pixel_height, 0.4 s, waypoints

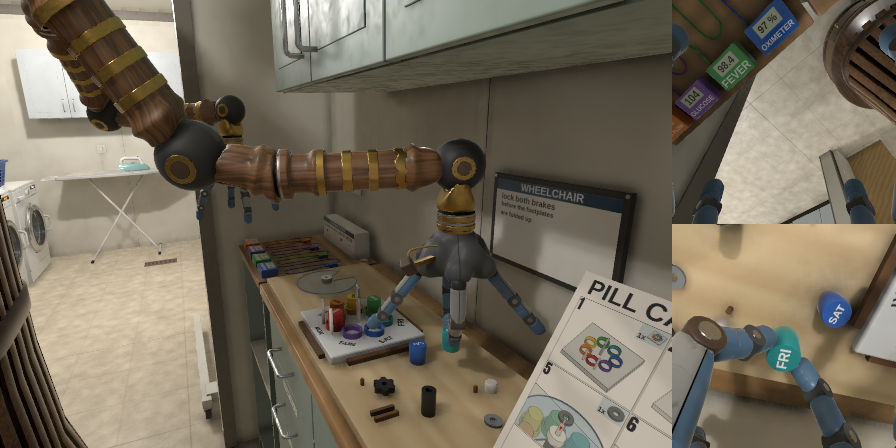R 188 361 636, 1 100 0, 15 0 99, 26, tips 0 -23 178, 135 0 167, 0 22 178, -139 0 164. L -293 257 1175, 0 100 0, 43 0 -90, 195, tips 0 110 179, 110 0 179, 0 -110 179, -110 0 179. Base. Camera 457, -1 25 97, 100 3 0

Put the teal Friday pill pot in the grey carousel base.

R412302123500441501485t500507497i496500503m500490495r508500506 L238209200500500500500 B500500500
